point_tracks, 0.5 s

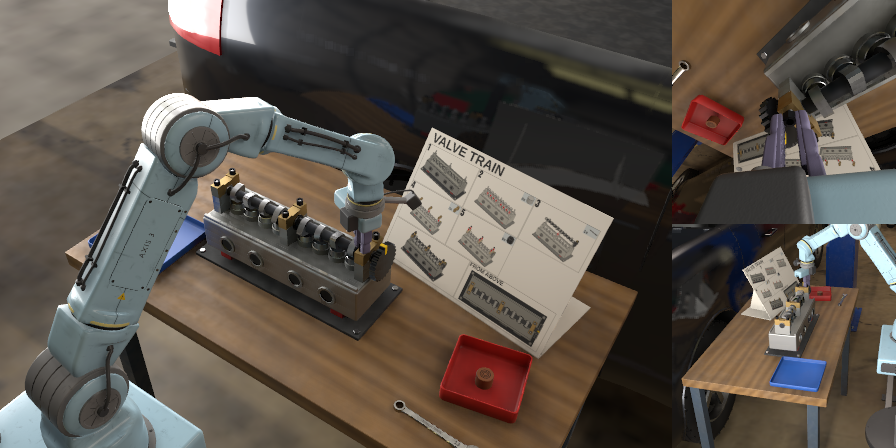R 52 40 1254, 1 77 64, -48 -56 67, 12. Base. Camera 1030, 0 -77 -64
0: (364.3, 192.7, 1.177)
1: (367.4, 249.3, 1.243)
2: (358.6, 239.4, 1.265)
base: (0.000, 0.000, 0.000)

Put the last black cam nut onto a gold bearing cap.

0: (363.8, 192.8, 1.179)
1: (369.2, 251.7, 1.240)
2: (356.1, 237.2, 1.271)
